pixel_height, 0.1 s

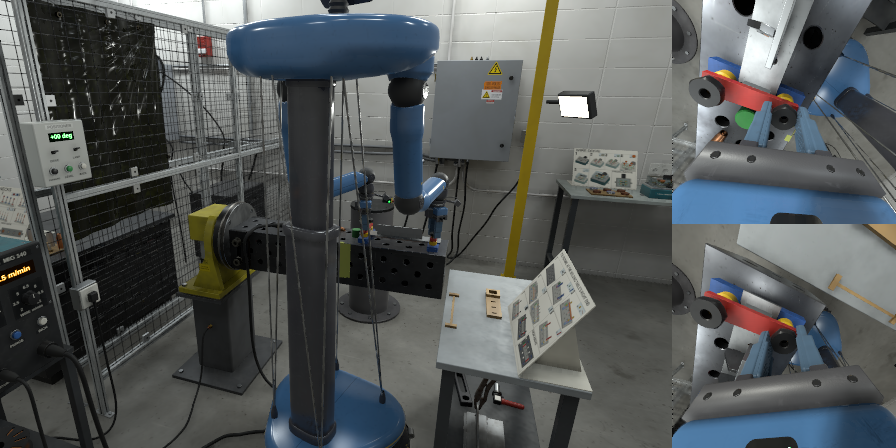R 420 569 1602, 0 100 0, 30 0 -95, 35. L 134 569 1694, 0 100 0, -10 0 -99, 35. Base. Camera 791, 0 31 95, 100 -1 0

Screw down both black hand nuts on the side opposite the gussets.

R433233222499547501465 L364225222500547500465 B500500500
